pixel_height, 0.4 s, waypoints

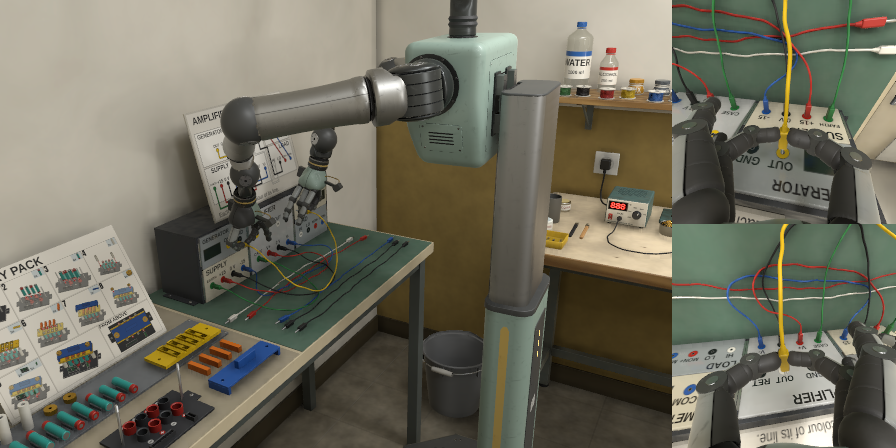R -108 644 1774, -26 96 0, -46 -13 -88, 5, tips 0 -12 128, 23 78 145, 0 11 131, -23 78 145. L -272 671 1595, -11 96 24, -57 14 -81, 5, tips 0 12 128, 23 -77 145, 0 -11 131, -23 -77 146. Base. Camera 815, -1 36 93, 100 3 0

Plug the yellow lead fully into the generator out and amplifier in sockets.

R302214164500499501495t500510494i500495502m500484490r500495502 L240246139500501501495t500492496i500501501m500515491r500502500 B500500500
